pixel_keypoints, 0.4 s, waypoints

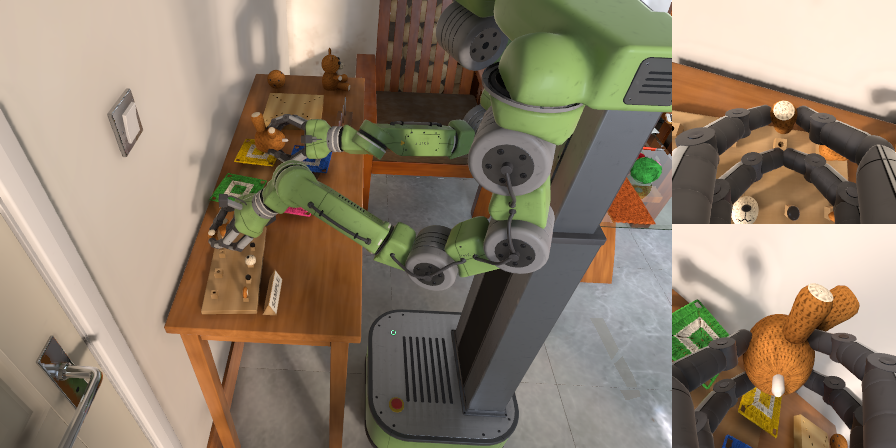R -148 -211 1171, -92 -8 37, 0 -98 -21, 38, tips 20 -30 145, 18 24 145, -18 22 146, -18 -30 146. L -260 28 1071, -71 43 56, -9 -84 53, 14, tips 19 14 146, 18 -15 147, -18 -5 142, -18 5 142. Base. Camera 1643, 2 -72 -70

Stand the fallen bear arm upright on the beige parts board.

R483372500440384498439357501t498545479i500445460m500447449r500561457 L420481507389511507387520510t500477489i500533483m500519489r500481490 B500500500
